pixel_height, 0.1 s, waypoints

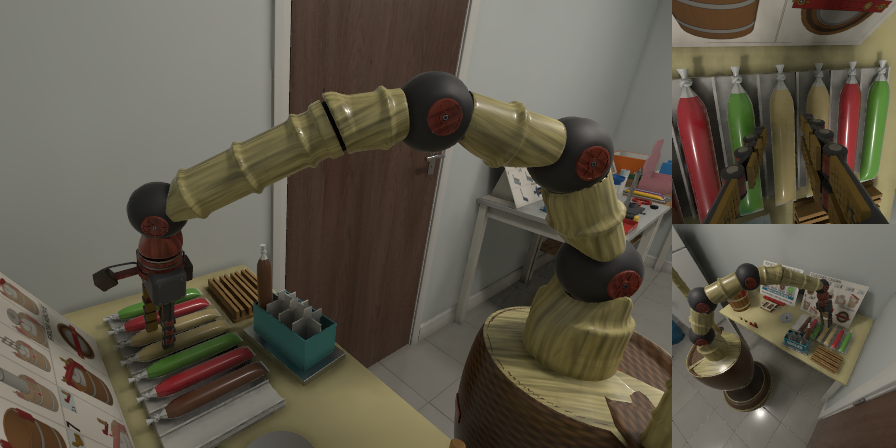R -292 467 579, -17 96 24, -62 -29 73, 37. Base. Camera 540, 3 37 93, 100 -7 0

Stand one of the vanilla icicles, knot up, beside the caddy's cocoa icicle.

R162339045499500501500 B500500500
